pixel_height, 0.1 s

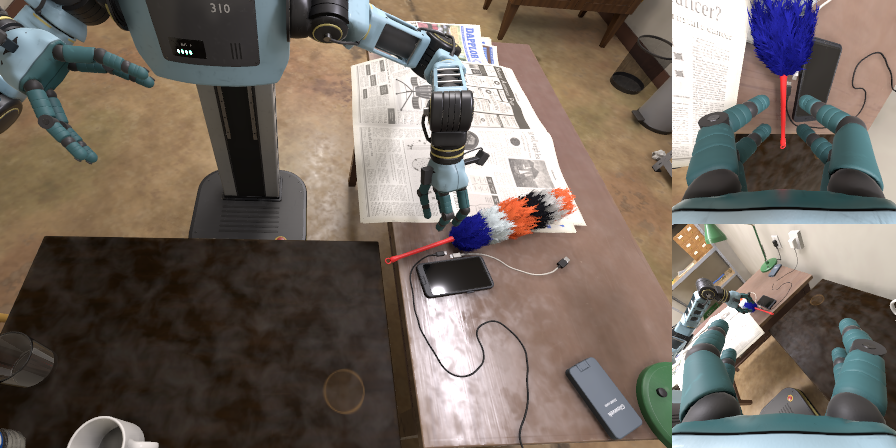R -269 365 394, 84 44 -33, -52 42 -75, 112, tips 19 -66 131, 19 66 131, -19 66 131, -19 -66 131. L 276 605 424, 19 92 -35, 30 -39 -87, 30, tips 19 23 131, 19 -23 131, -19 -23 131, -19 23 131. Camera 755, 8 84 54, 100 -9 0

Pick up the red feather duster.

R111113390500500500500 L439227121500500500499t500500500i500500501m500500501r500500501
